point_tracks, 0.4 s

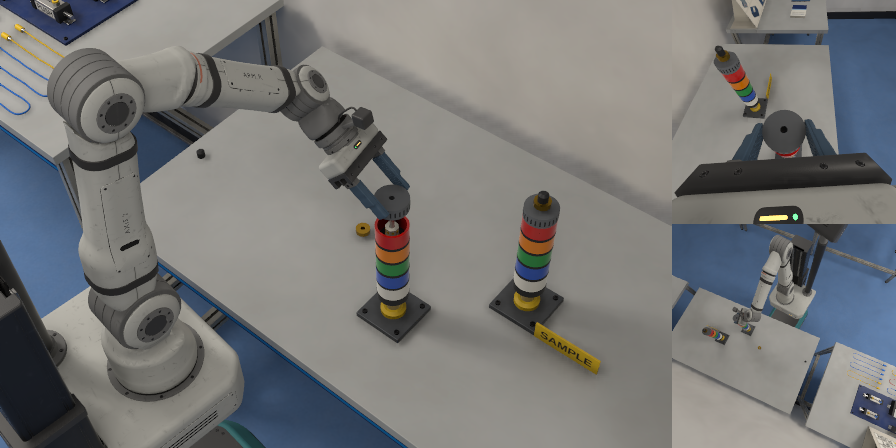R 89 -42 1511, 64 72 26, -53 66 -54, 58. Base. Camera 2194, -6 -65 -75
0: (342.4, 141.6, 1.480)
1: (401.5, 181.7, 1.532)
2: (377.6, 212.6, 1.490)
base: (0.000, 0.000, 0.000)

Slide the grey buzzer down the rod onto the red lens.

0: (343.6, 158.8, 1.509)
1: (399.7, 199.8, 1.557)
2: (380.0, 225.9, 1.522)
